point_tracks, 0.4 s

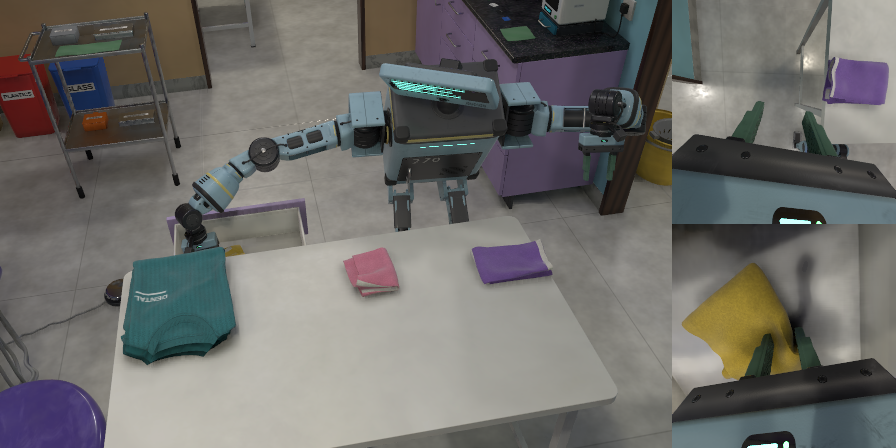R -415 146 2153, 22 81 54, -97 25 2, 31. L 748 -137 1862, 3 94 33, -100 2 5, 55. Base. Camera 2172, -5 -76 -65
0: (197.1, 238.2, 2.089)
1: (216.8, 265.4, 2.152)
2: (201.9, 269.3, 2.154)
10: (601.0, 133.3, 1.822)
11: (583.4, 175.1, 1.864)
12: (610.1, 174.6, 1.860)
base: (0.000, 0.000, 0.000)

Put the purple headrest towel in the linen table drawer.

0: (195.1, 236.9, 2.085)
1: (215.0, 264.2, 2.148)
2: (200.1, 268.1, 2.149)
10: (601.0, 133.3, 1.822)
11: (583.4, 175.2, 1.864)
12: (610.1, 174.6, 1.860)
